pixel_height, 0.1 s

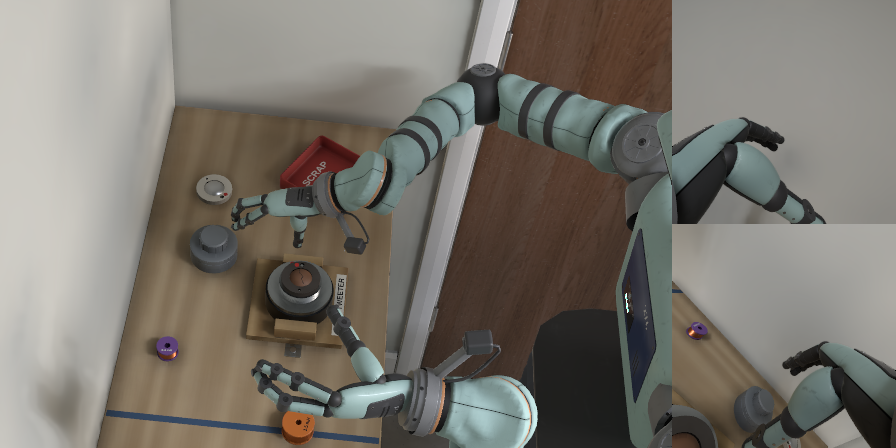R 1 1288 1007, -31 95 9, -95 -31 9, 81, tips 13 -9 104, 18 87 105, 3 89 105. L 37 895 569, -72 -14 68, 67 8 74, 81, tips 13 10 103, 18 -89 104, 3 -89 105. Base. Camera 1423, 6 78 62, 100 -8 0

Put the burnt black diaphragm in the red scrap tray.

R288247125491518484499t500500500i500501500m500500500 L300341527 B500500500
